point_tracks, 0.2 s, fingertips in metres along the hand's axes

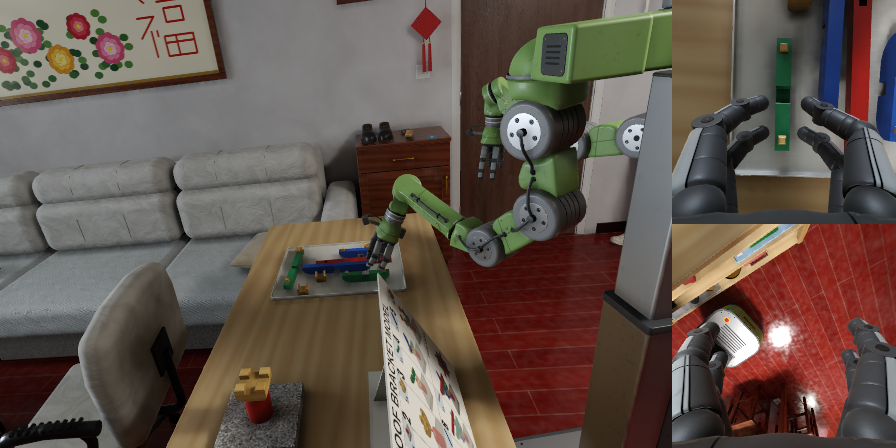R 527 -184 1400, 8 91 41, 50 -39 78, 126, tips 18 -74 147, 18 74 147, -18 74 147, -18 -74 147. L 121 116 1288, -33 85 40, 4 -41 91, 32, tips 18 24 147, 18 -23 147, -18 -24 146, -18 24 146. Base. Camera 705, -12 -91 -40
0: (493.0, 133.4, 1.351)
1: (485.5, 175.1, 1.344)
2: (494.4, 162.7, 1.457)
3 thumb: (0.018, -0.074, 0.147)
4 index: (0.018, 0.074, 0.147)
5 middle: (-0.018, 0.074, 0.147)
6 ring: (-0.018, -0.074, 0.147)
10: (388.4, 227.5, 1.240)
11: (373.3, 256.1, 1.311)
12: (374.0, 264.3, 1.264)
13 thumb: (0.018, 0.024, 0.147)
14 index: (0.018, -0.023, 0.147)
15 middle: (-0.018, -0.024, 0.146)
16 ring: (-0.018, 0.024, 0.146)
base: (0.000, 0.000, 0.000)

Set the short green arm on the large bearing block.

10: (389.3, 229.3, 1.241)
11: (374.2, 257.8, 1.313)
12: (375.0, 266.0, 1.266)
13 thumb: (0.018, 0.024, 0.146)
14 index: (0.018, -0.024, 0.146)
